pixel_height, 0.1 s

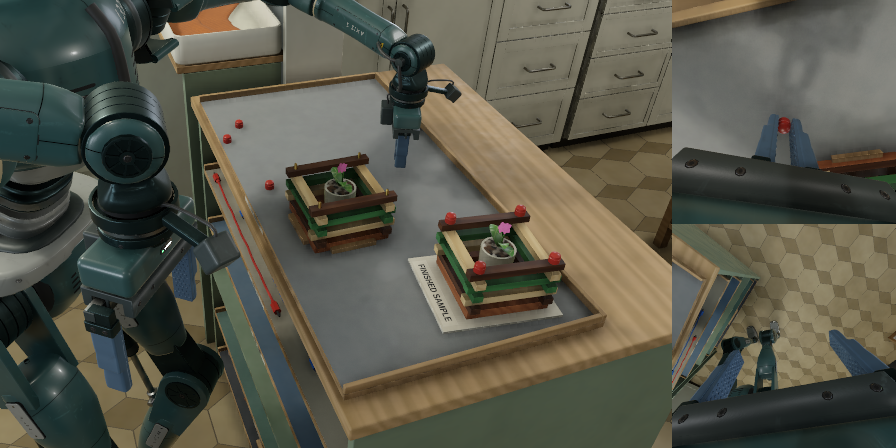R -144 490 467, 0 100 0, -32 0 -95, 110. L 157 728 1161, 0 100 1, -3 1 -100, 16. Base. Camera 781, 3 61 79, 100 -5 0

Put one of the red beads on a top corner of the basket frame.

R153329290 L394149083500499500485 B500500500
